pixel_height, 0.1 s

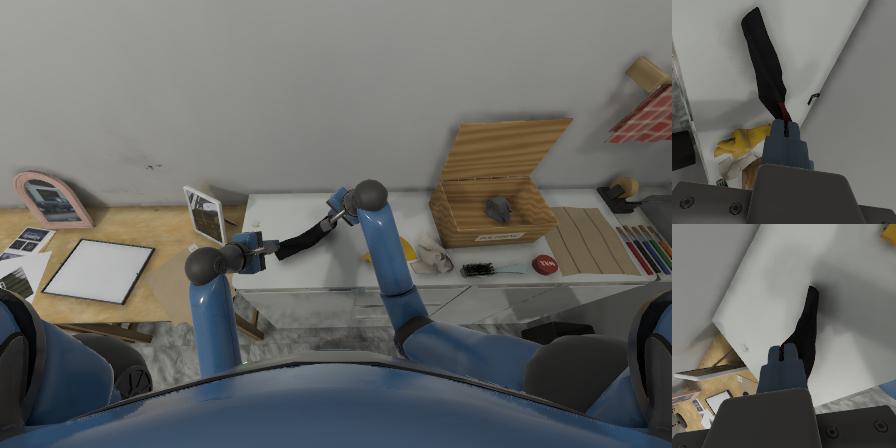R -5 629 434, -35 85 40, 71 52 -47, 3. L -173 629 326, 35 73 59, -9 -60 80, 3. Base. Head 0 58. Camera 832, 0 85 53, 100 0 0

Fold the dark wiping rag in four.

R334212213499511508502 L269241213502502500502 B500500500
